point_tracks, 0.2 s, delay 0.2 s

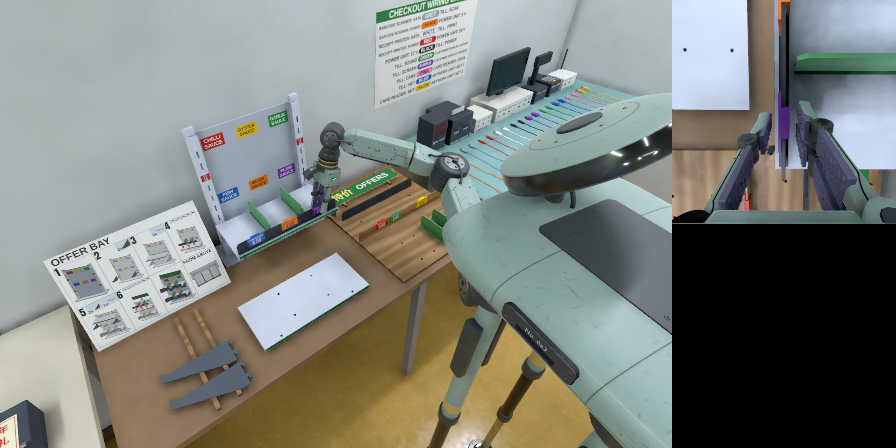R -52 -63 1272, -17 83 53, -59 -52 62, 27. Base. Camera 983, -5 -75 -66
0: (325.2, 172.2, 1.208)
1: (323.5, 207.7, 1.257)
2: (315.7, 200.9, 1.286)
base: (0.000, 0.000, 0.000)

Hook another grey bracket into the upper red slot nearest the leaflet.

0: (323.6, 166.1, 1.154)
1: (324.5, 206.4, 1.193)
2: (309.6, 192.9, 1.245)
